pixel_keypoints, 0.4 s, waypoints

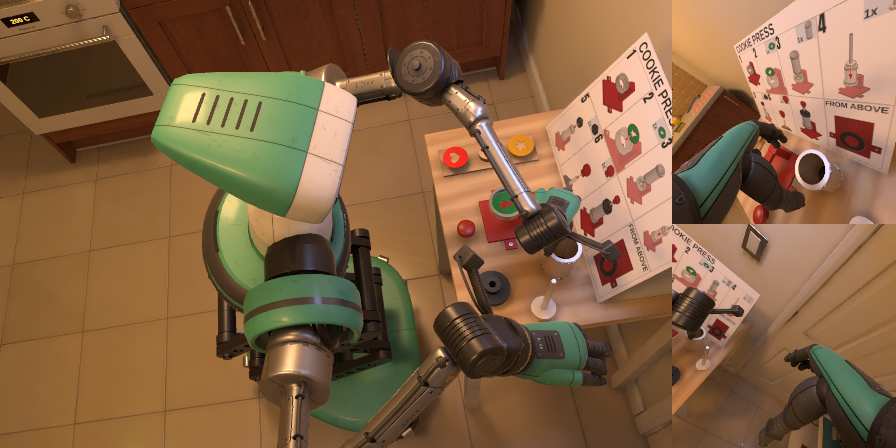R 275 175 815, 18 43 88, 98 -16 -12, 96, tips 15 -12 123, 21 106 124, 4 106 125, -13 107 122, -28 104 102. L 408 11 1137, 18 42 89, -46 83 -30, 76, tips 15 -1 125, 24 -92 125, 6 -92 126, -10 -40 66, -21 -39 59. Base. Camera 1224, -18 -43 -88

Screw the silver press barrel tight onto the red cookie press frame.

R718657499 L741488501719559503741501499t500499500i500501500m500501500r500500500l500500500
